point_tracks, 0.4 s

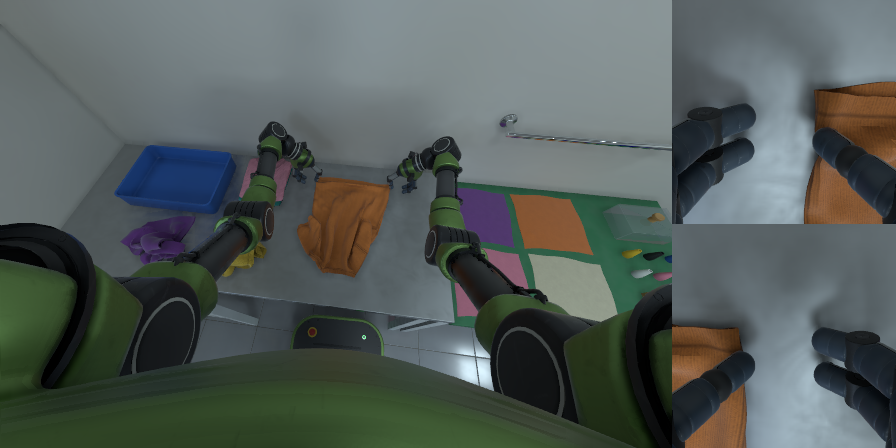R 252 -147 935, -13 42 90, 98 17 7, 34, tips 0 -26 145, 12 25 147, -12 25 146. L -108 -187 957, 14 45 88, 98 4 -18, 34, tips 0 26 145, 12 -25 147, -12 -25 147. Base. Head 5 62. Camera 784, 0 -47 -89
0: (410.0, 167.7, 0.827)
1: (390.8, 185.3, 0.933)
2: (403.9, 187.7, 0.937)
3: (0.000, -0.026, 0.145)
4: (0.012, 0.025, 0.147)
5: (-0.012, 0.025, 0.146)
10: (300.8, 157.5, 0.851)
11: (315.2, 177.8, 0.952)
12: (302.5, 177.7, 0.962)
13: (0.000, 0.026, 0.145)
14: (0.012, -0.025, 0.147)
15: (-0.012, -0.025, 0.147)
base: (0.000, 0.000, 0.000)
head: (0.089, 1.083)

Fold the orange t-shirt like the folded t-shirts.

0: (413.0, 164.9, 0.792)
1: (392.7, 183.4, 0.898)
2: (406.4, 186.0, 0.901)
3: (0.000, -0.027, 0.145)
5: (-0.012, 0.026, 0.146)
10: (295.7, 153.9, 0.815)
11: (311.1, 175.4, 0.916)
12: (298.0, 175.3, 0.926)
14: (0.012, -0.026, 0.146)
15: (-0.012, -0.026, 0.146)
